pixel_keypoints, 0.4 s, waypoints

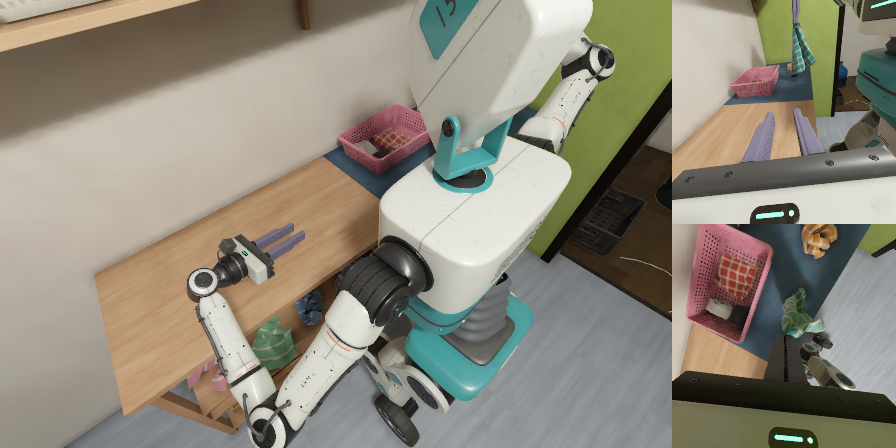R 372 -402 900, -2 58 81, 83 47 -32, 2. L -109 22 794, 67 -42 61, 74 47 -49, 33. Base. Camera 773, -9 -66 -75

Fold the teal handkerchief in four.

R638210452617277456621279461 L421544500 B500500500
